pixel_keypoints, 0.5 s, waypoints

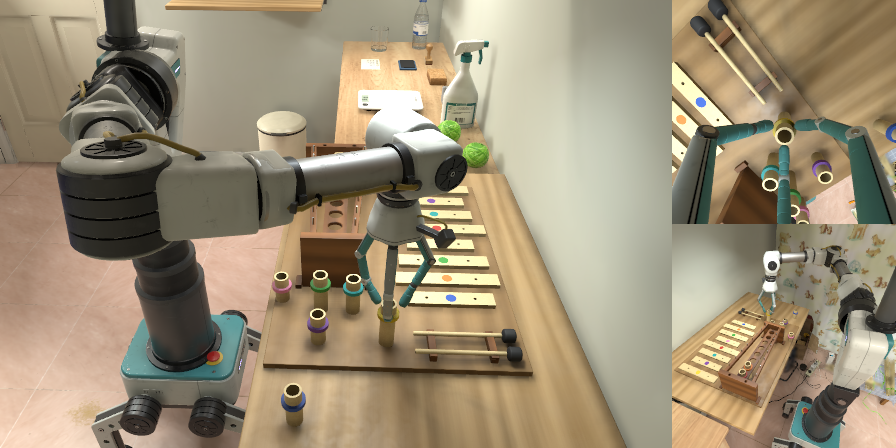R 87 130 861, 0 82 57, -94 19 -28, 34, tips 0 -23 199, 20 12 199, -20 12 199. Base. Camera 699, 0 -82 -57

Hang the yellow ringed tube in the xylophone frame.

R557532502564616500539625503t500505500i497498500m504498500 B500500500
